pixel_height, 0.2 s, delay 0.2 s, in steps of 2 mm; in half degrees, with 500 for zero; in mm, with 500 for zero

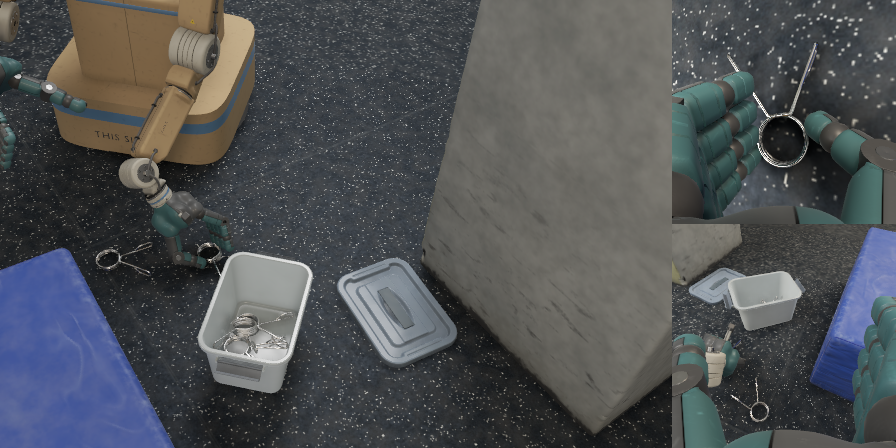R -527 998 1171, 76 41 -50, -53 -5 -85, 156, tips 0 -96 181, 43 93 184, 14 93 184, -14 93 184, -43 93 184. L -213 1418 1216, 59 79 -17, -65 33 -69, 47, tips 0 35 178, 43 -38 183, 14 -38 183, -14 -38 183, -43 -38 183. Camera 1454, 5 73 68, 100 -8 0

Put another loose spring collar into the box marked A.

R038123228500500500500 L208250017501500499496t500501502i500507500m500507500r500507500l500500500
